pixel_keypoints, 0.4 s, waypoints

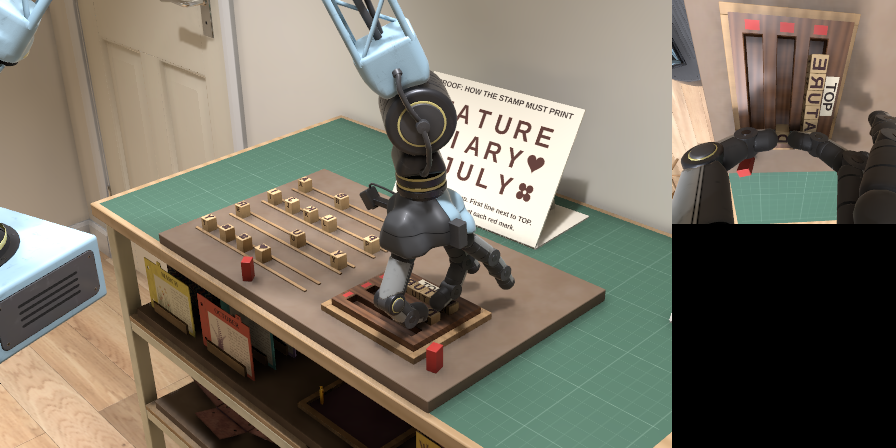R 120 112 1182, 10 87 48, 76 -39 53, 11, tips 0 -20 158, 30 113 166, 0 14 160, -30 113 166. Camera 695, -5 -89 -46

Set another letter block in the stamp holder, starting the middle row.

R583497501579626500598607502t500499500i500500500m500501500r500501500
